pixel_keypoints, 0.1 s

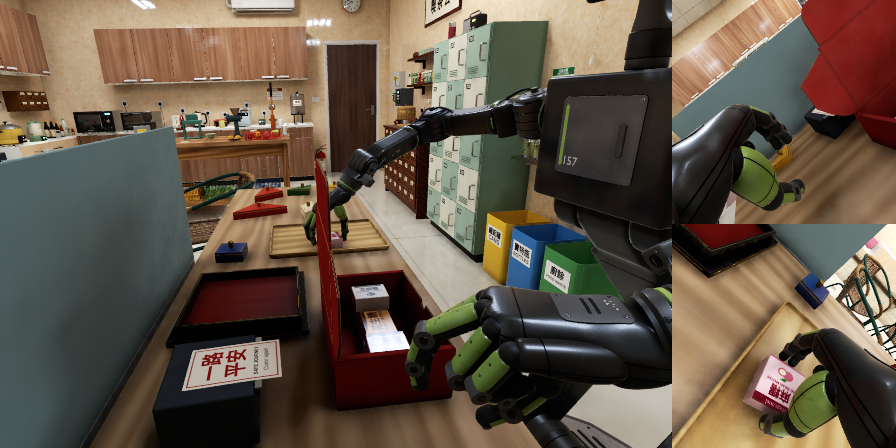R -20 38 1047, 3 95 30, -97 10 -22, 69, tips 15 5 125, 24 89 125, 6 89 125, -10 40 66, -22 39 59. L 99 136 310, -48 77 41, 83 55 -5, 46, tips 15 -16 124, 24 -77 125, 7 -78 125, -10 -40 66, -21 -39 60. Base. Camera 1187, -3 -95 -31

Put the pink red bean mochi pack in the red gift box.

R490460502508520503475526502t500500500i500500500m500500500r500500499l500500500 L727593500652780500589715499t500500500i500499500m500500500r500500500l500501499 B500500500
